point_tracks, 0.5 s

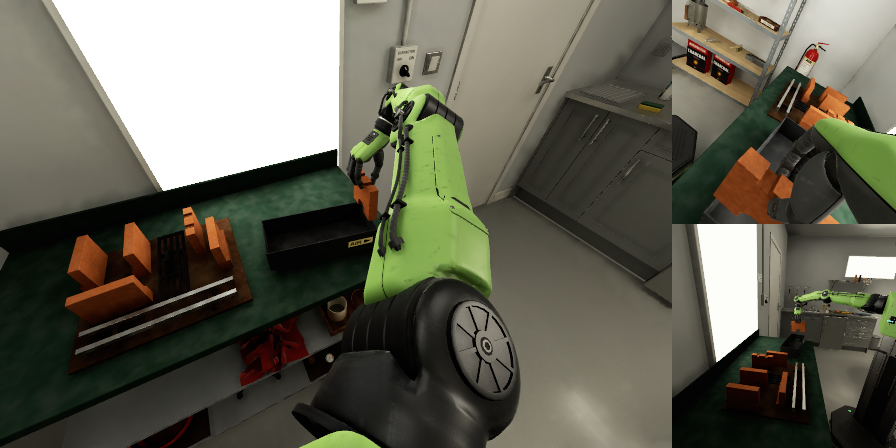R 87 -119 740, 3 78 63, -91 29 -30, 19, tips 16 31 124, 21 66 125, 4 64 125, -13 61 122. Base. Head -60 45. Camera 663, 0 -71 -70
0: (367.5, 139.7, 0.664)
1: (371.6, 179.4, 0.746)
2: (359.6, 182.7, 0.734)
3: (0.016, 0.031, 0.124)
4: (0.021, 0.066, 0.125)
5: (0.004, 0.064, 0.125)
6: (-0.013, 0.061, 0.122)
base: (0.000, 0.000, 0.000)
head: (-1.053, 0.781)

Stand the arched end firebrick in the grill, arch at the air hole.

0: (366.2, 152.1, 0.689)
1: (368.1, 189.9, 0.768)
2: (360.9, 192.0, 0.761)
3: (0.016, 0.059, 0.112)
4: (0.021, 0.052, 0.121)
5: (0.005, 0.055, 0.121)
6: (-0.012, 0.056, 0.120)
